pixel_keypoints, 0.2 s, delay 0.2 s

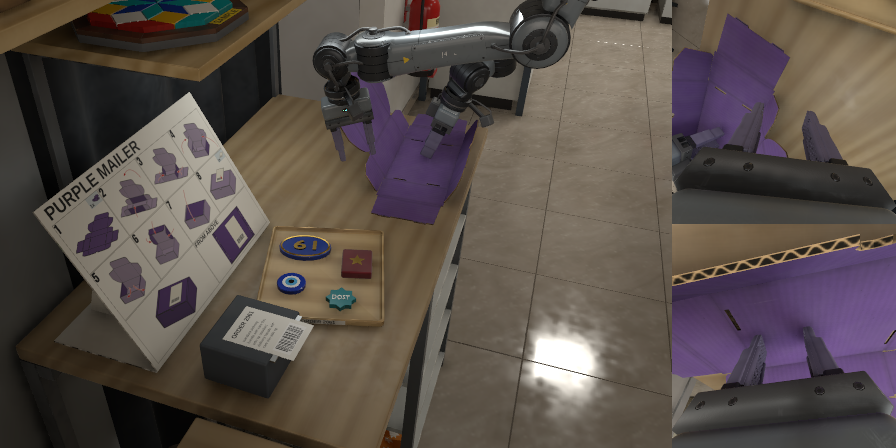R 225 -187 1561, -33 71 63, -30 55 -78, 50. L 43 -152 1335, 22 77 60, -97 21 8, 52. Base. Camera 771, 1 -81 -58

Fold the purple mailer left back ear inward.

R614328505595378506588400503 L505336498498422493530395515 B500500500
